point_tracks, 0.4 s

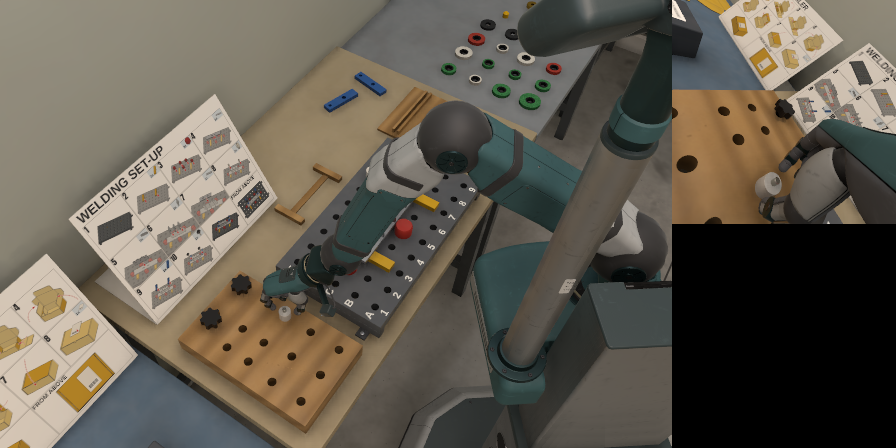R -105 172 1314, 0 60 80, -98 -15 11, 22, tips 15 21 124, 15 73 125, 7 43 74. Base. Camera 2050, 0 -60 -80
0: (279.8, 275.6, 1.218)
1: (293.8, 308.6, 1.311)
2: (273.9, 305.2, 1.316)
3: (0.015, 0.021, 0.124)
4: (0.015, 0.073, 0.125)
5: (0.007, 0.043, 0.074)
base: (0.000, 0.000, 0.000)

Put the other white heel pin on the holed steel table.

0: (280.0, 279.6, 1.226)
1: (293.5, 311.9, 1.320)
2: (274.2, 308.6, 1.325)
3: (0.015, 0.024, 0.124)
4: (0.015, 0.070, 0.125)
5: (0.007, 0.044, 0.074)
